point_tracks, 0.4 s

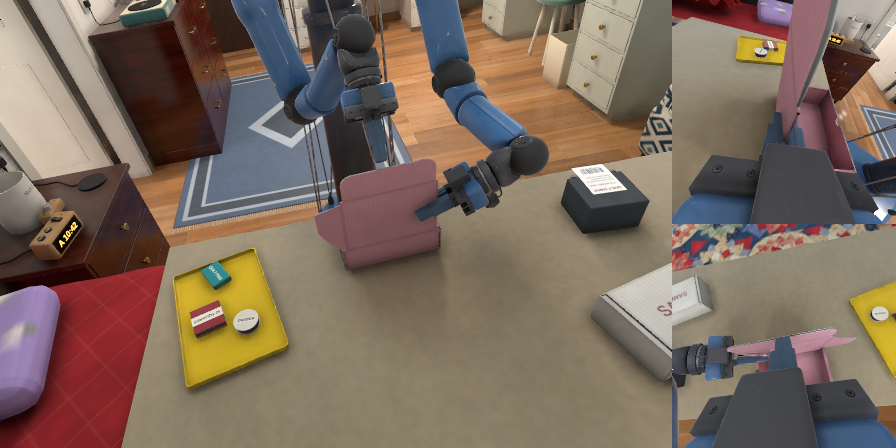R 81 -126 770, 22 98 0, -98 22 -3, 0. L 175 -27 859, -84 46 29, -12 -68 72, 9. Base. Camera 716, -14 -73 -66
0: (365.0, 90.5, 0.770)
1: (384.5, 153.1, 0.770)
2: (373.9, 155.4, 0.770)
10: (475.2, 181.3, 0.824)
11: (418.5, 205.5, 0.869)
12: (422.3, 214.7, 0.848)
base: (0.000, 0.000, 0.000)

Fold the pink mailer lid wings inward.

0: (373.0, 92.9, 0.735)
1: (393.3, 158.5, 0.735)
2: (382.2, 160.9, 0.734)
10: (475.1, 181.6, 0.824)
11: (419.1, 207.2, 0.866)
12: (421.7, 213.6, 0.852)
